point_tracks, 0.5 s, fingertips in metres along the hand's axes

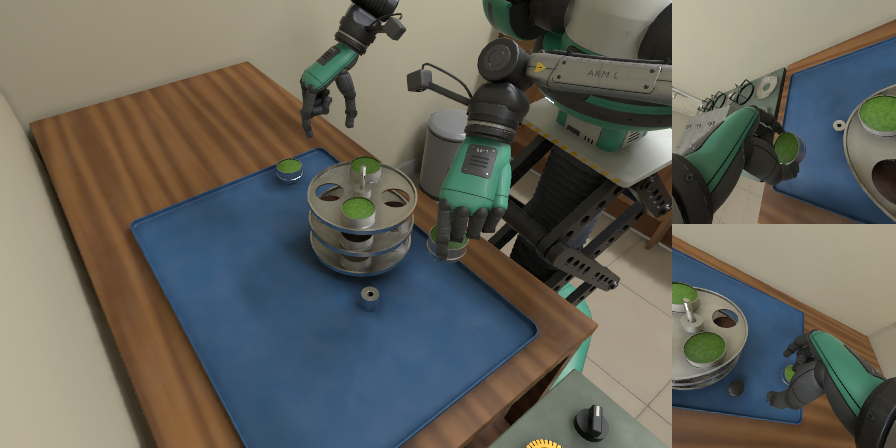R -12 -178 806, 7 80 60, -92 29 -27, 42, tips 15 8 125, 15 86 126, 7 43 74, -10 40 66, -21 39 60. L 152 17 598, 1 72 69, 39 -64 66, 30, tips 15 -15 124, 15 -78 125, 6 -44 64, -9 -41 57, -22 -41 52. Camera 1410, -1 -72 -69
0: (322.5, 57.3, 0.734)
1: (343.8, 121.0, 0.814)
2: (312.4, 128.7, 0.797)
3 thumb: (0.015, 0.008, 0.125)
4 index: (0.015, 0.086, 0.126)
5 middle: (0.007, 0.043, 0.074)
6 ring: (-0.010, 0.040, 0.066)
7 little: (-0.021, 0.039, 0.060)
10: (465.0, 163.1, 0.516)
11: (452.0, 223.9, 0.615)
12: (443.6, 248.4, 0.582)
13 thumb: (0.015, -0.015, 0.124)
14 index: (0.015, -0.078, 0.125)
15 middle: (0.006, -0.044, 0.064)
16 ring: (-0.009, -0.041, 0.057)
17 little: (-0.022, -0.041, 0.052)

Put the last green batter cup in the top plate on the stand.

0: (288.4, 91.7, 0.801)
1: (304.8, 140.3, 0.901)
2: (284.0, 154.7, 0.867)
5 middle: (0.007, 0.043, 0.075)
6 ring: (-0.010, 0.040, 0.065)
7 little: (-0.022, 0.039, 0.059)
10: (416.7, 101.9, 0.568)
11: (409.3, 169.5, 0.663)
12: (405.9, 184.0, 0.638)
13 thumb: (0.016, -0.034, 0.121)
14 index: (0.017, -0.060, 0.122)
15 middle: (0.006, -0.044, 0.063)
16 ring: (-0.010, -0.043, 0.056)
17 little: (-0.021, -0.042, 0.051)
